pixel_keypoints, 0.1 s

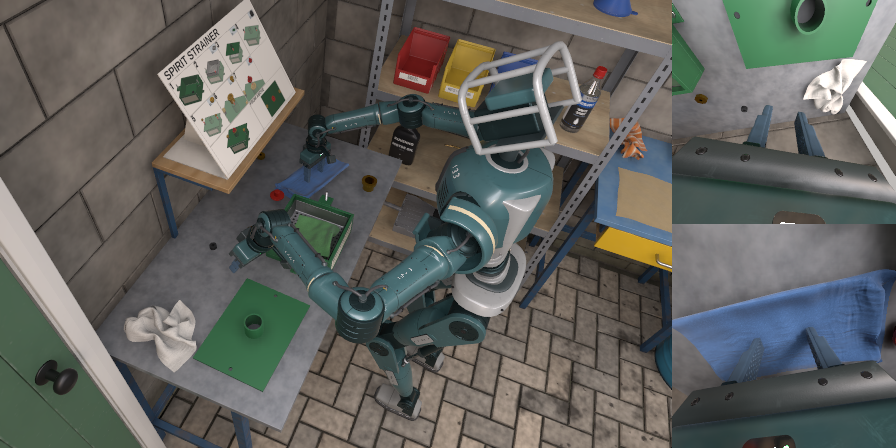R -78 -178 1723, -9 64 77, -62 56 -54, 60. L -243 101 1241, -50 49 72, -59 41 -69, 32. Base. Camera 1228, 9 -64 -76

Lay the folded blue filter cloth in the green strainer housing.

R479386502 L422525500
